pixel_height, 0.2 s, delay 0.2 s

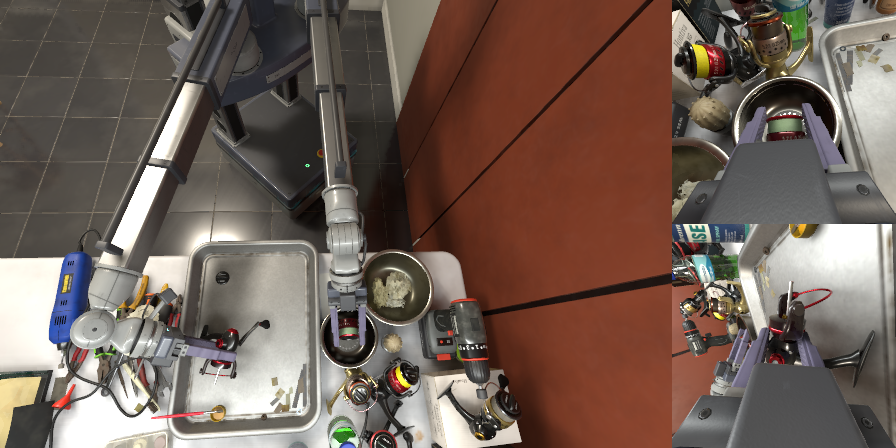R -186 712 -12, 81 56 -17, -50 81 30, 36. L 75 725 14, 9 62 -78, -100 8 -5, 45. Camera 768, 6 93 37, 100 -6 0

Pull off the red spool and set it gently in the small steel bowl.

R226351054501500501464 L348338040502500499490
